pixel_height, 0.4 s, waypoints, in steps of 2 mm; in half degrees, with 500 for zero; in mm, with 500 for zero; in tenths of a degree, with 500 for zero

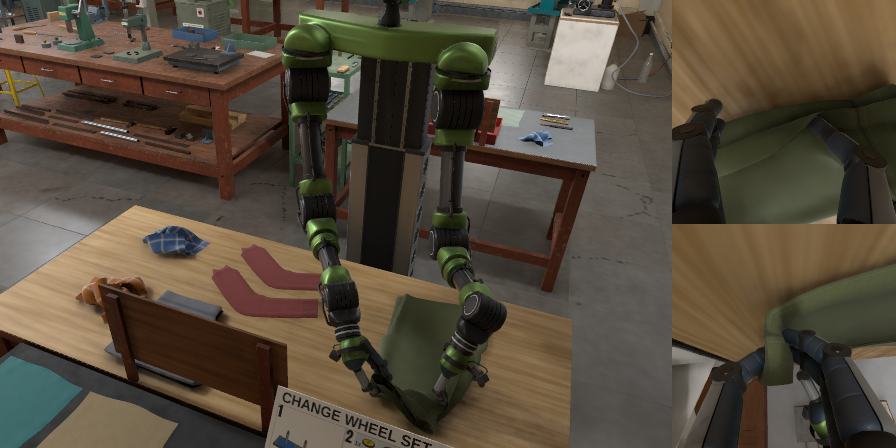R 141 981 845, 59 76 -26, 41 -1 91, 0, tips 0 -9 146, 12 6 147, -12 7 148. L 320 1001 849, 11 99 1, -86 10 -51, 94, tips 0 37 146, 12 -74 147, -12 -74 147. Base. Camera 1832, 2 53 85, 100 -3 0

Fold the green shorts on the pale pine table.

R381386426500500500500t500530481i500476486m500473485 L462381415497498495499t500500500i500500500m500500500 B500500500
